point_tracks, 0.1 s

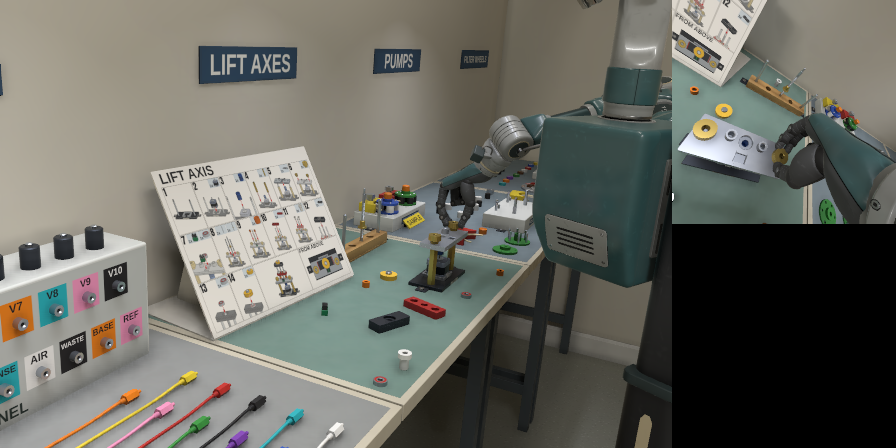R 262 -7 1481, -4 96 26, -76 -20 62, 18, tips 14 31 124, 24 63 126, 7 64 125, -10 40 61, -21 40 55. Base. Camera 504, 5 -96 -27
0: (458.5, 166.4, 1.449)
1: (461.2, 221.7, 1.469)
2: (446.3, 218.4, 1.492)
3: (0.014, 0.031, 0.124)
4: (0.024, 0.063, 0.126)
5: (0.007, 0.064, 0.125)
6: (-0.010, 0.040, 0.061)
7: (-0.021, 0.040, 0.055)
base: (0.000, 0.000, 0.000)

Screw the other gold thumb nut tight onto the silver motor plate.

0: (458.0, 167.0, 1.450)
1: (456.2, 221.9, 1.471)
2: (450.8, 219.4, 1.491)
3: (0.017, 0.049, 0.118)
4: (0.022, 0.052, 0.122)
5: (0.005, 0.056, 0.121)
6: (-0.010, 0.040, 0.058)
7: (-0.021, 0.040, 0.054)
base: (0.000, 0.000, -0.001)
